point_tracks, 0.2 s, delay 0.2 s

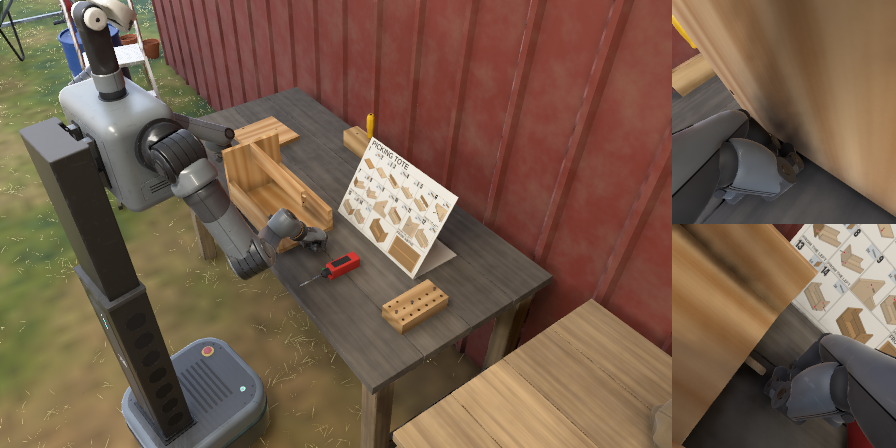R -72 97 1825, 5 78 62, 82 -39 42, 0, tips 38 63 102, 25 42 64, 6 40 65, -13 37 60. L -333 -145 2116, 5 89 46, -99 11 -11, 0, tips 37 -63 102, 25 -44 64, 6 -40 65, -13 -37 59. Base. Camera 2048, -1 -76 -66
0: (310.7, 224.0, 1.750)
1: (311.1, 253.0, 1.821)
2: (316.0, 250.6, 1.829)
3: (0.038, 0.063, 0.102)
4: (0.025, 0.042, 0.064)
5: (0.006, 0.040, 0.065)
6: (-0.013, 0.037, 0.060)
10: (245.9, 156.9, 2.061)
11: (247.2, 186.1, 2.115)
12: (252.3, 185.5, 2.117)
13: (0.037, -0.063, 0.102)
14: (0.025, -0.044, 0.064)
15: (0.006, -0.040, 0.065)
16: (-0.013, -0.037, 0.059)
base: (0.000, 0.000, 0.000)

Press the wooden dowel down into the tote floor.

0: (307.9, 222.5, 1.762)
1: (308.4, 251.4, 1.833)
2: (313.3, 248.9, 1.841)
3: (0.037, 0.064, 0.101)
5: (0.006, 0.040, 0.064)
10: (246.1, 157.9, 2.057)
11: (247.7, 187.2, 2.111)
12: (252.8, 186.6, 2.113)
13: (0.037, -0.065, 0.102)
14: (0.025, -0.043, 0.064)
16: (-0.013, -0.037, 0.060)
